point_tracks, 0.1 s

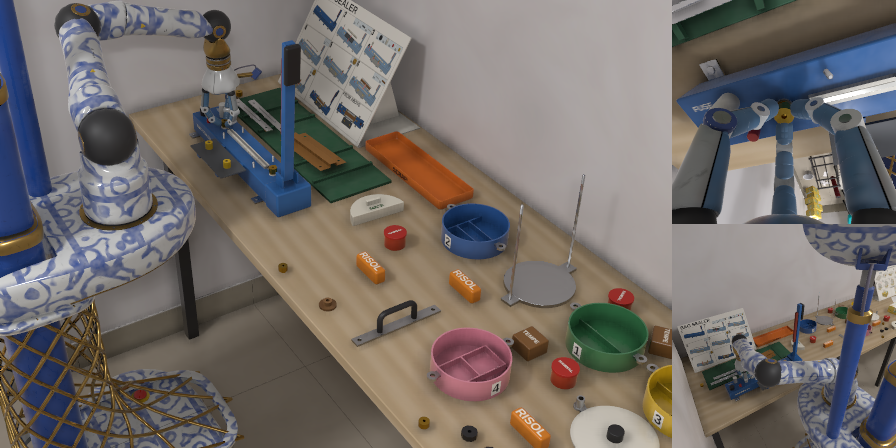R -279 -261 2399, 2 81 59, -27 57 -78, 14, tips 0 -15 147, 13 9 146, -12 8 146. Base. Camera 1245, 0 -82 -58
0: (219.1, 75.4, 2.328)
1: (225.8, 115.3, 2.412)
2: (220.9, 121.9, 2.386)
3: (0.000, -0.015, 0.147)
4: (0.013, 0.009, 0.146)
5: (-0.012, 0.008, 0.146)
base: (0.000, 0.000, 0.000)

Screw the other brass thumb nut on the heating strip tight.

0: (218.6, 75.1, 2.328)
1: (224.3, 116.3, 2.407)
2: (221.6, 120.3, 2.391)
3: (0.000, -0.011, 0.145)
4: (0.009, 0.007, 0.144)
5: (-0.009, 0.004, 0.144)
